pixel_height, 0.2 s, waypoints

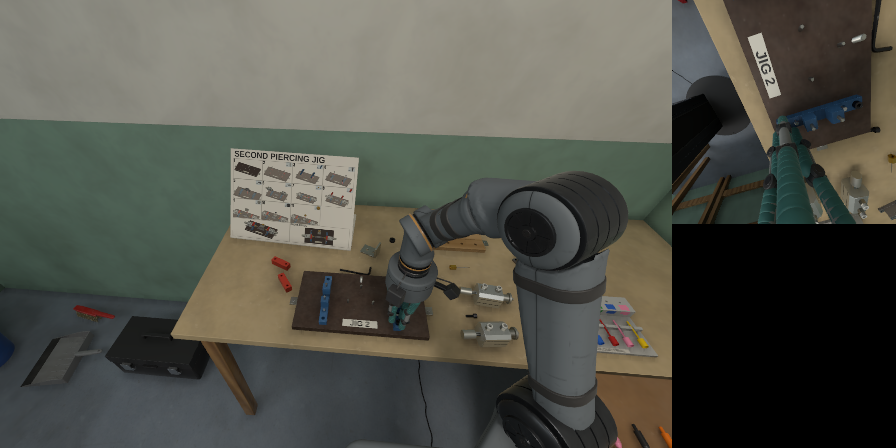R 157 659 394, -1 100 -1, -35 0 94, 17. Base. Camera 711, 0 66 75, 100 0 0

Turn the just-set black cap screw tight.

R398318052501448501500 B500500500
